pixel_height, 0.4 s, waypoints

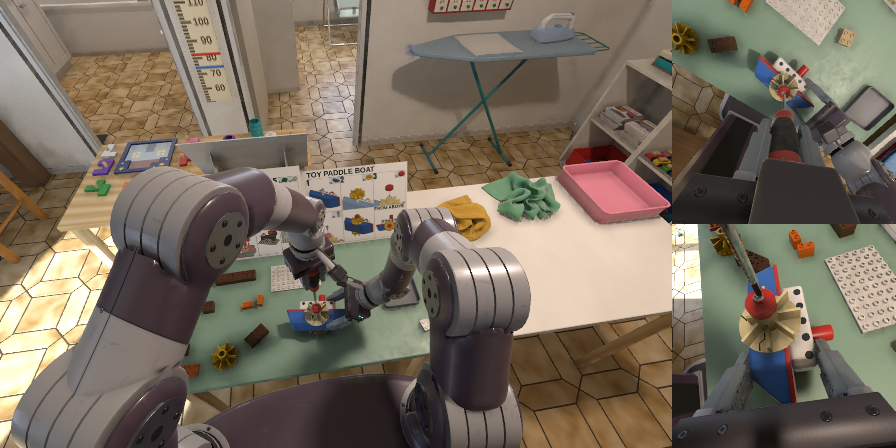R -10 832 372, -67 74 0, -2 -1 100, 69. L -53 626 360, 2 100 0, 85 -2 53, 30. Base. Camera 901, 0 77 64, 100 0 0

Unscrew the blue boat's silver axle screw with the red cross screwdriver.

R332311070500499500490 L312279269498392499490 B501500500
